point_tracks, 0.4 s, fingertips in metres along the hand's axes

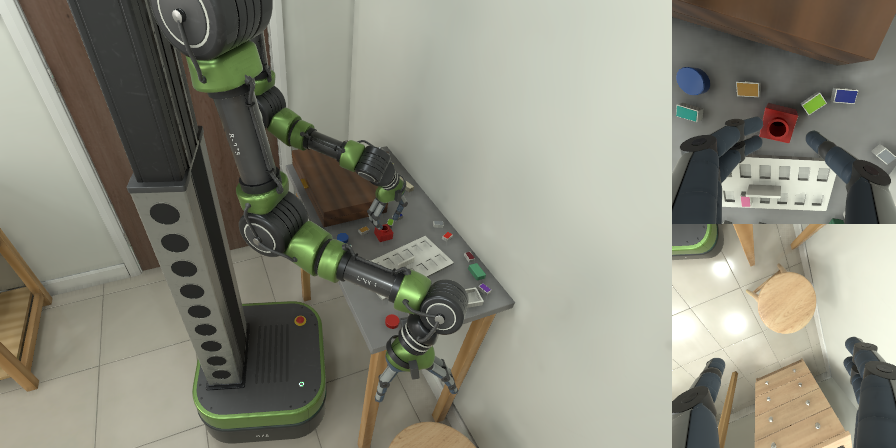R 161 335 835, 20 80 56, 98 -20 -6, 126, tips 0 -75 146, 12 74 147, -12 74 147. L 153 -13 1242, -2 73 68, 87 -32 37, 46, tips 0 33 145, 12 -31 147, -12 -31 147. Base. Camera 1700, 2 -73 -68
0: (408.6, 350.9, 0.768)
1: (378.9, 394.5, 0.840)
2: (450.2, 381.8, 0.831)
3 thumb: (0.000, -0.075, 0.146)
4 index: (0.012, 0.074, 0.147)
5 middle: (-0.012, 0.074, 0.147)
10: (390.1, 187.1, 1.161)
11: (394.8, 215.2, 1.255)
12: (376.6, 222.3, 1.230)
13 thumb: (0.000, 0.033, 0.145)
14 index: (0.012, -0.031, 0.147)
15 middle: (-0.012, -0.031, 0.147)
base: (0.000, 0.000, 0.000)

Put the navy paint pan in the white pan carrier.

0: (408.7, 351.0, 0.768)
1: (379.0, 394.6, 0.840)
2: (450.4, 381.9, 0.831)
10: (395.5, 177.5, 1.174)
11: (394.7, 204.6, 1.272)
12: (387.8, 215.0, 1.236)
13 thumb: (0.000, 0.026, 0.145)
14 index: (0.012, -0.026, 0.147)
15 middle: (-0.012, -0.026, 0.147)
